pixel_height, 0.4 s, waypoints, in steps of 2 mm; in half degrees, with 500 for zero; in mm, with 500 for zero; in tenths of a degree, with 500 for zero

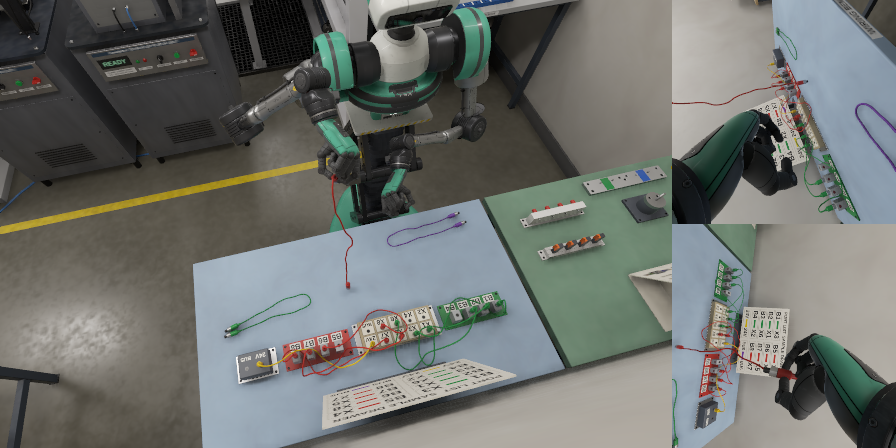R -25 673 465, -30 74 -60, 89 -1 -46, 2, tips 15 34 106, 19 57 108, 6 45 62, -10 43 56, -22 42 51. L 186 997 568, 49 49 -72, 83 0 56, 15, tips 17 -26 106, 17 -68 108, 6 -43 74, -10 -40 66, -21 -39 59. Base. Camera 2021, -3 88 47, 100 3 0

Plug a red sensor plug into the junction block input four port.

R331162709493495503498t503507497i501491496m500499501r500500500l501499501 L403212512500500500499t500501500i500500500m500500500r500500500l500500499 B500500500
